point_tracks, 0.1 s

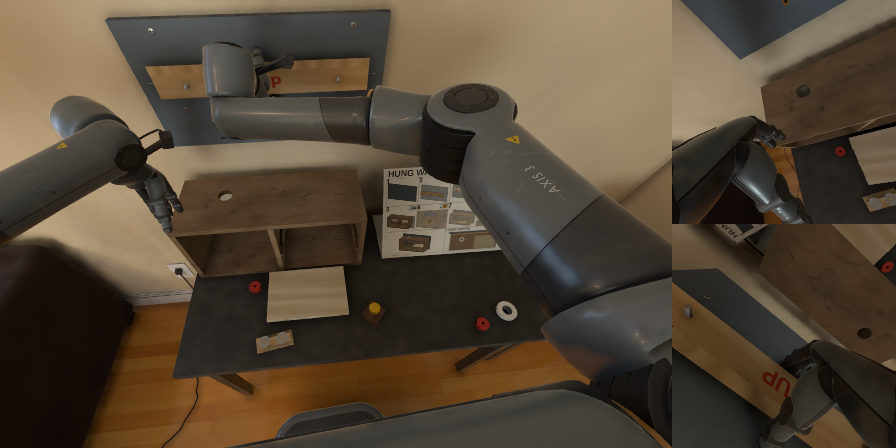R -164 -326 625, -9 -80 59, 1 59 81, 91, tips 17 -7 124, 29 101 125, 6 101 125, -17 100 121. L -353 -15 590, 20 88 43, 40 33 -86, 96, tips 17 13 122, 29 -106 123, 6 -107 125, -18 -107 121. Base. Head -9 52. Camera 810, 0 -62 -78
0: (258.7, 107.8, 0.554)
1: (256.5, 51.1, 0.580)
2: (267.4, 101.5, 0.669)
3: (0.017, -0.007, 0.124)
4: (0.029, 0.101, 0.125)
5: (0.006, 0.101, 0.125)
6: (-0.017, 0.100, 0.121)
10: (141.1, 161.2, 0.539)
11: (165.9, 225.4, 0.541)
12: (172.3, 208.4, 0.640)
13: (0.017, 0.013, 0.122)
14: (0.029, -0.106, 0.123)
15: (0.006, -0.107, 0.125)
16: (-0.018, -0.107, 0.121)
base: (0.000, 0.000, 0.000)
head: (-0.153, 0.902)

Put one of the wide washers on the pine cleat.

0: (258.4, 110.7, 0.548)
1: (256.4, 54.1, 0.575)
2: (267.1, 103.3, 0.662)
5: (0.006, 0.100, 0.125)
6: (-0.018, 0.101, 0.121)
10: (141.0, 161.1, 0.539)
11: (165.8, 225.3, 0.541)
12: (172.2, 208.4, 0.640)
